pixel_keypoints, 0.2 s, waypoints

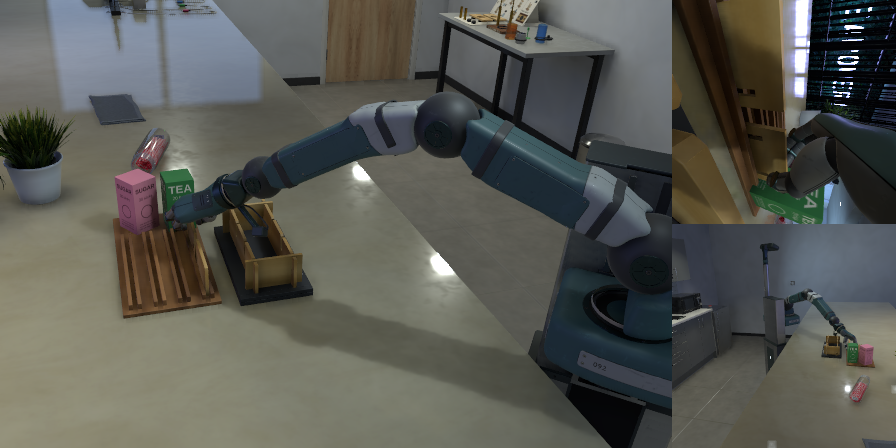R -290 -4 1338, -28 25 93, -94 11 -31, 17, tips 15 30 124, 24 63 125, 6 63 125. Base. Camera 1712, 5 -88 -48

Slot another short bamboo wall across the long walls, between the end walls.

R360472500362494499349497501t500507500i500494500m500494500 B500500500
